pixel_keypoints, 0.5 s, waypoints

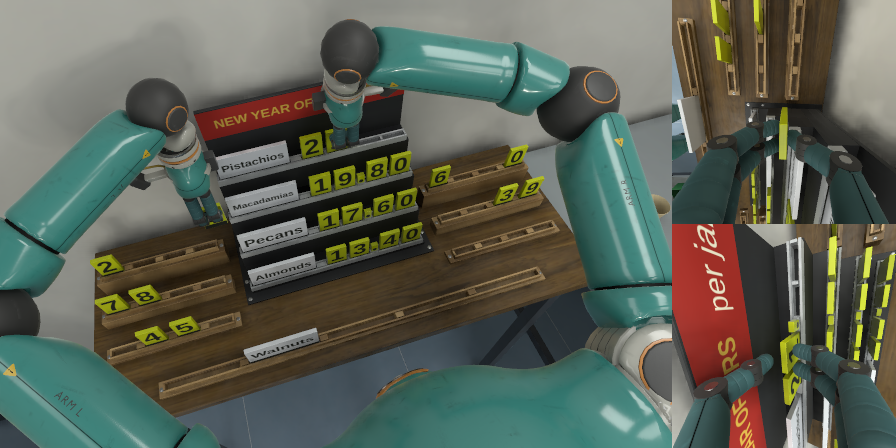R 3 -173 763, -6 17 98, 27 95 -14, 21, tips 0 -20 146, 12 17 146, -12 17 146. L -216 -26 740, 2 50 87, -29 -83 48, 3, tips 0 10 145, 12 -11 146, -12 -10 146. Base. Camera 803, -4 -55 -83

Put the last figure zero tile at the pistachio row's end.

R620299577599347563608378551t500500500i500501501m500501500 L448333421454399437456412442t500487494i500511495m500512495 B500500500
